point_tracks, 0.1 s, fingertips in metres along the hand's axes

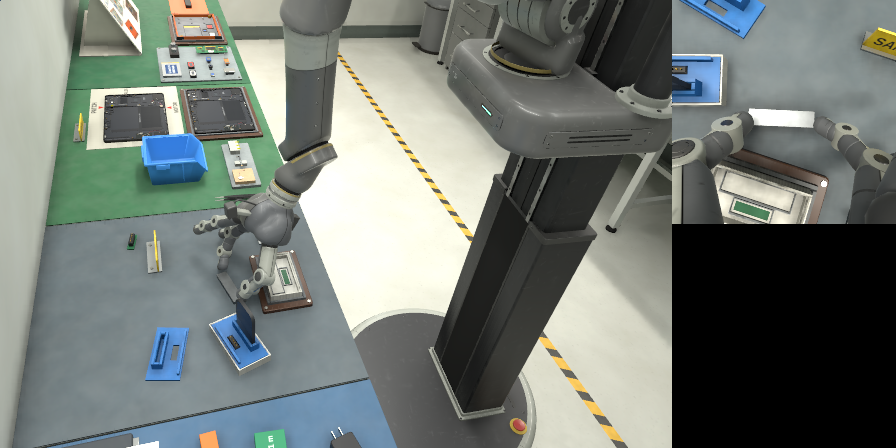R -192 97 1014, -52 80 30, -54 -58 61, 65, tips 0 -46 176, 30 125 157, 0 43 178, -30 125 156. Base. Camera 771, 10 -76 -64
0: (264.0, 223.3, 0.977)
1: (243.6, 288.6, 0.988)
2: (224.5, 259.8, 1.040)
3 thumb: (0.000, -0.046, 0.176)
4 index: (0.030, 0.125, 0.157)
5 middle: (0.000, 0.043, 0.178)
6 ring: (-0.030, 0.125, 0.156)
base: (0.000, 0.000, 0.000)

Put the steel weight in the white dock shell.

0: (263.8, 225.1, 0.981)
1: (242.8, 289.2, 0.993)
2: (225.1, 262.2, 1.042)
3 thumb: (0.000, -0.043, 0.176)
4 index: (0.030, 0.124, 0.157)
5 middle: (0.000, 0.038, 0.177)
6 ring: (-0.030, 0.124, 0.157)
